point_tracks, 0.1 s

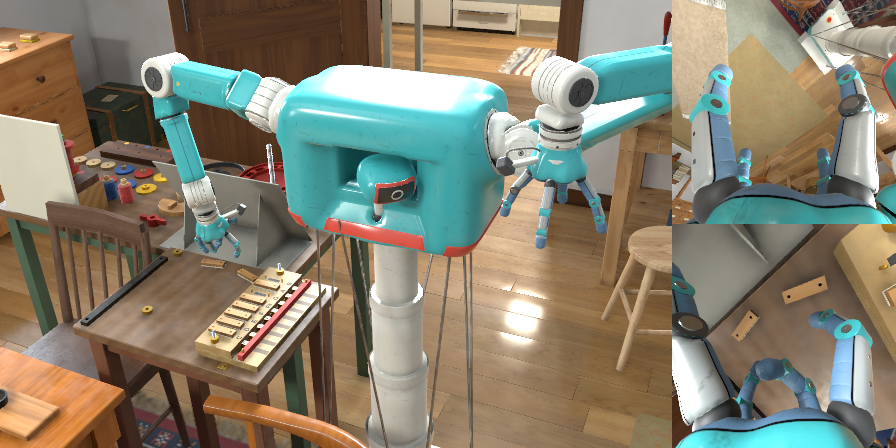R -305 73 2033, 15 71 69, -31 70 -64, 71, tips 0 -102 103, 43 0 123, 0 -17 79, -43 0 123. L 332 -9 1179, 6 87 50, -89 -18 41, 126, tips 0 73 123, 73 0 123, 0 -73 123, -73 0 123. Base. Camera 1162, -6 -86 -50
0: (208.0, 218.3, 1.950)
1: (226.9, 238.2, 2.062)
2: (212.8, 263.0, 2.004)
3: (0.000, -0.102, 0.103)
4: (0.043, 0.000, 0.123)
5: (0.000, -0.017, 0.079)
6: (-0.043, 0.000, 0.123)
10: (557.8, 145.5, 1.119)
11: (504.3, 209.1, 1.209)
12: (600.4, 225.4, 1.149)
13: (0.000, 0.073, 0.123)
14: (0.073, 0.000, 0.123)
15: (0.000, -0.073, 0.123)
16: (-0.073, 0.000, 0.123)
base: (0.000, 0.000, 0.000)

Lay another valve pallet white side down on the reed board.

0: (200.5, 211.7, 1.989)
1: (218.8, 230.1, 2.104)
2: (206.2, 255.1, 2.046)
3: (0.000, -0.101, 0.102)
